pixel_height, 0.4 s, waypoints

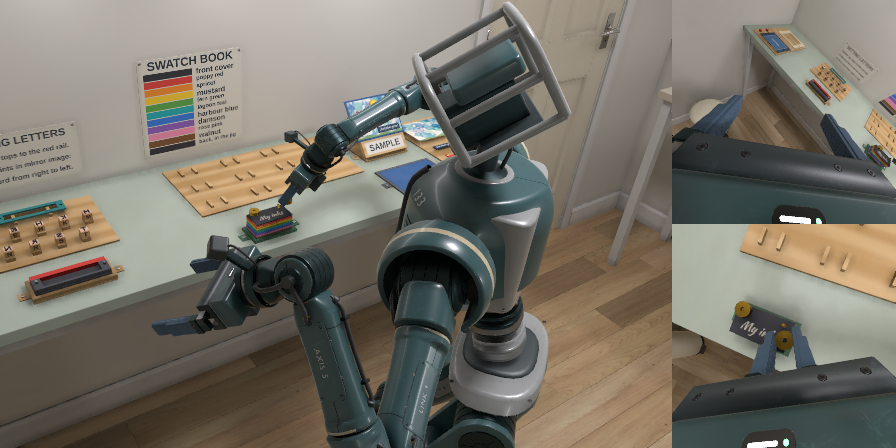R -62 849 1416, -47 86 20, 37 -1 93, 23. L -176 619 746, -82 48 32, 26 -17 95, 110. Base. Camera 934, 4 54 84, 100 -7 0

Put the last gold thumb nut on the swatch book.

R278195083500500500489 L181294315 B501500500
